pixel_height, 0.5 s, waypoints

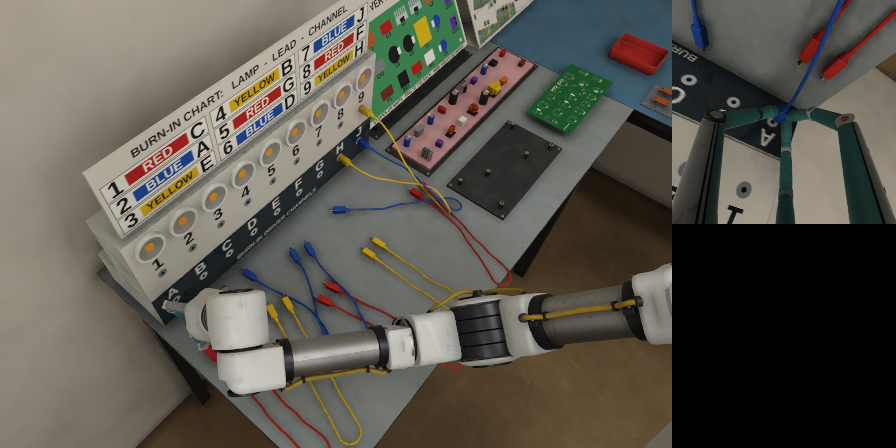R -265 901 434, -47 79 40, -65 0 -76, 7, tips 0 -14 199, 5 7 196, -4 6 197. Base. Camera 957, 1 82 58, 100 -1 0

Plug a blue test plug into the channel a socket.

R183309053494506493509t500523491i483484490m519484489 B500500500
